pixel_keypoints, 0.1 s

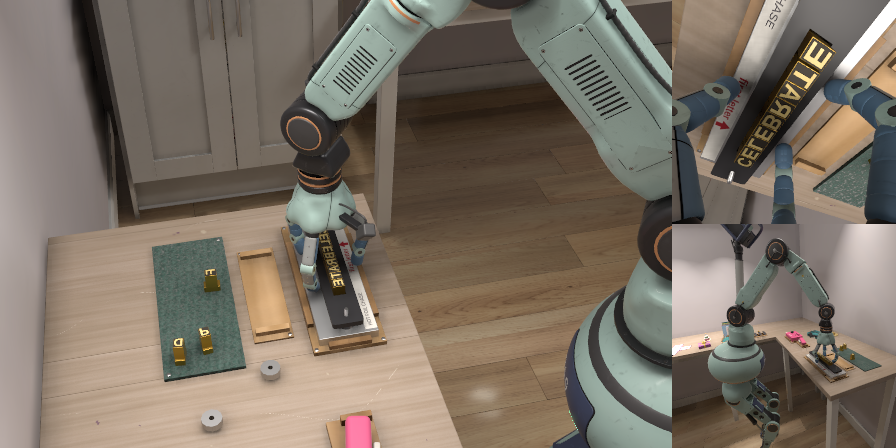R -18 55 1278, 2 75 66, -98 16 -15, 77, tips 0 -49 148, 39 23 147, -39 22 147. Base. Camera 922, 0 -76 -65

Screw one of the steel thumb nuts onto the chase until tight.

R484460500517547500456563500t500503499i499499500m502499500 B500500500
